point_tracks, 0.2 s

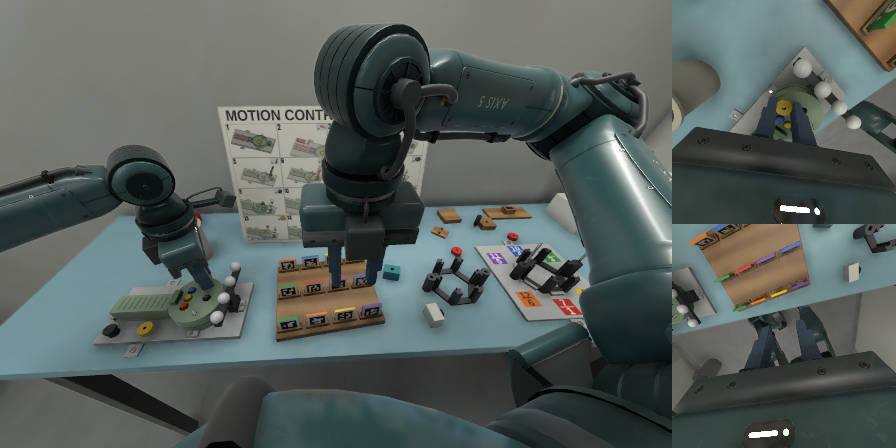R 22 64 291, 0 77 64, 100 -3 4, 33. L -241 98 422, 0 76 65, 54 54 -64, 20. Base. Head -19 40. Camera 414, 0 -76 -64
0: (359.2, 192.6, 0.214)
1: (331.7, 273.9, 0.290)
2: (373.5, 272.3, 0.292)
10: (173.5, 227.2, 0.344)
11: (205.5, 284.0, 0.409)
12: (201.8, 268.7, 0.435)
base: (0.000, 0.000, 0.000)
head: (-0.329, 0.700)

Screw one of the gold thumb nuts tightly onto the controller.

0: (359.0, 192.9, 0.214)
1: (331.5, 274.2, 0.290)
2: (373.4, 272.5, 0.292)
10: (173.1, 227.5, 0.343)
11: (199.4, 284.1, 0.409)
12: (206.2, 269.4, 0.433)
